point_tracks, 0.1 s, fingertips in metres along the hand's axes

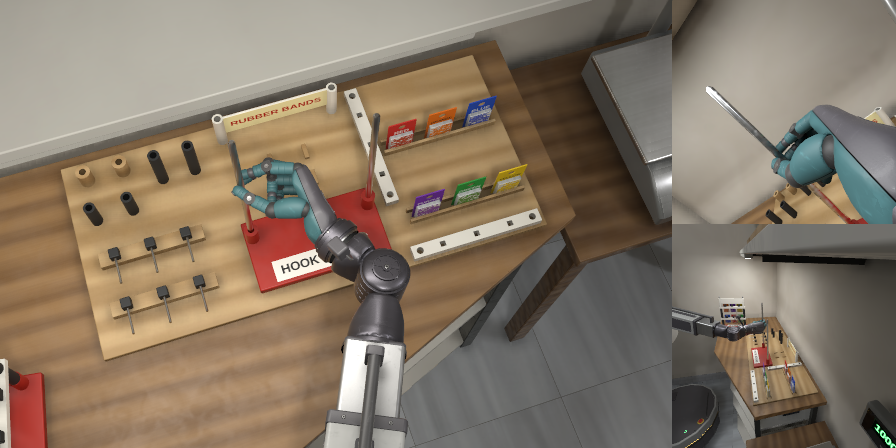R -127 -51 1185, -99 -8 11, 11 -95 29, 5, tips 16 41 122, 21 61 121, 3 60 122, -9 31 78, -19 32 71. Camera 1324, 1 -37 -93
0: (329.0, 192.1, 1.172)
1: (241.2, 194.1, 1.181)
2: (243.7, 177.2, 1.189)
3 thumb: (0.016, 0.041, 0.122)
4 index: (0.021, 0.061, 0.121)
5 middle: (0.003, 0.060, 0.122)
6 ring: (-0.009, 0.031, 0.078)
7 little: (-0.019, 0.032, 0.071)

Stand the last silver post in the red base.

0: (329.1, 193.5, 1.177)
1: (242.1, 194.0, 1.188)
2: (244.1, 180.4, 1.193)
3 thumb: (0.016, 0.055, 0.117)
4 index: (0.021, 0.055, 0.120)
5 middle: (0.004, 0.054, 0.119)
6 ring: (-0.009, 0.031, 0.079)
7 little: (-0.018, 0.032, 0.071)
